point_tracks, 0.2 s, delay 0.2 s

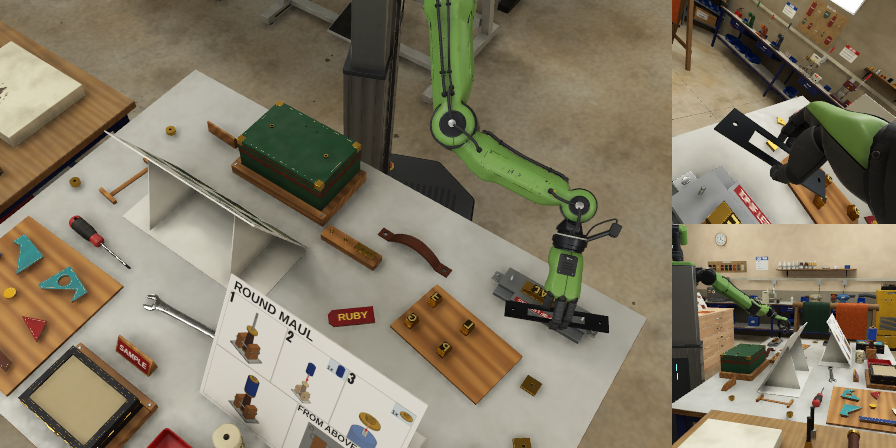R 442 181 1368, -6 76 65, -27 61 -74, 37, tips 15 19 124, 24 71 125, 7 72 125, -10 43 56. Base. Camera 2150, -1 -58 -81
0: (573.3, 270.4, 1.291)
1: (556.9, 303.5, 1.390)
2: (556.0, 323.8, 1.347)
3: (0.015, 0.019, 0.124)
4: (0.024, 0.071, 0.125)
5: (0.007, 0.072, 0.125)
6: (-0.010, 0.043, 0.056)
base: (0.000, 0.000, 0.000)

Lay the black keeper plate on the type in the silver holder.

0: (574.9, 259.0, 1.346)
1: (557.1, 282.5, 1.454)
2: (549.3, 296.3, 1.432)
3: (0.016, 0.038, 0.120)
4: (0.023, 0.062, 0.123)
5: (0.006, 0.064, 0.123)
